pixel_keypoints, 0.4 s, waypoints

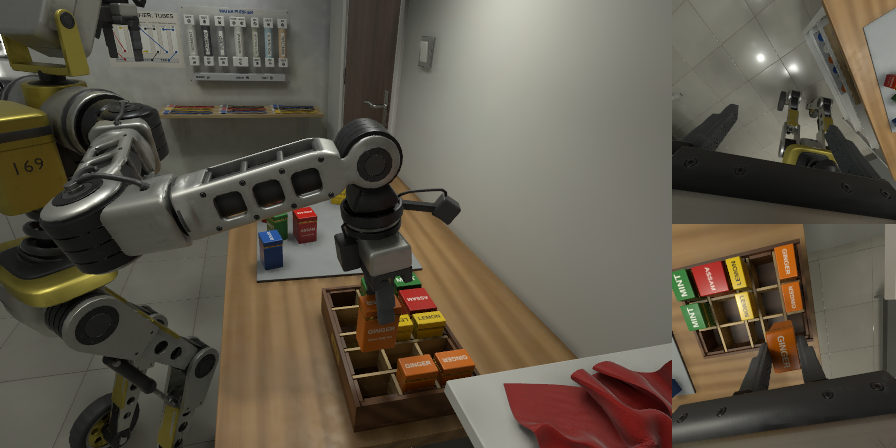R 58 105 493, 13 85 51, 25 47 -85, 31. L -572 -460 1020, -4 88 47, 83 29 -47, 110. Base. Camera 507, 4 -88 -47

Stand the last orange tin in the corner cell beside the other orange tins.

R540535480544641455550657508 L280171500 B500500500
